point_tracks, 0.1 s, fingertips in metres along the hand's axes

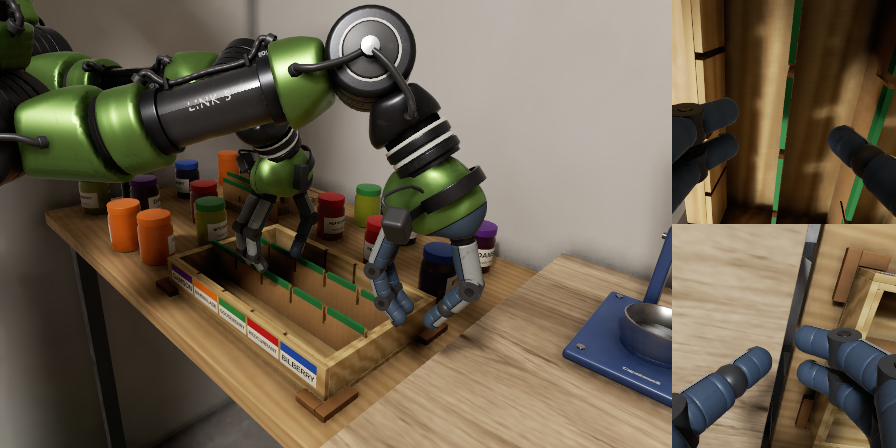R 80 84 441, -5 92 38, -89 -22 41, 13, tips 0 -16 145, 12 15 147, -12 15 146. L -82 40 630, -11 94 31, 68 -16 71, 52, tips 0 35 145, 12 -34 147, -12 -34 147. Base. Camera 380, 5 -92 -38
0: (432.8, 192.8, 0.396)
1: (432.9, 314.1, 0.435)
2: (400.3, 304.0, 0.448)
3 thumb: (0.000, -0.016, 0.145)
4 index: (0.012, 0.015, 0.147)
5 middle: (-0.012, 0.015, 0.146)
10: (282.4, 167.7, 0.592)
11: (295.5, 246.9, 0.656)
12: (255.3, 257.5, 0.604)
13 thumb: (0.000, 0.035, 0.145)
14 index: (0.012, -0.034, 0.147)
15 middle: (-0.012, -0.034, 0.147)
base: (0.000, 0.000, 0.000)

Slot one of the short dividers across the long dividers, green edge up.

0: (417.4, 186.0, 0.418)
1: (419.1, 301.7, 0.457)
2: (387.6, 292.7, 0.470)
5 middle: (-0.012, 0.015, 0.147)
10: (261.0, 141.7, 0.598)
11: (277.4, 221.9, 0.664)
12: (233.6, 231.4, 0.610)
13 thumb: (0.000, 0.037, 0.145)
14 index: (0.012, -0.037, 0.146)
15 middle: (-0.012, -0.037, 0.147)
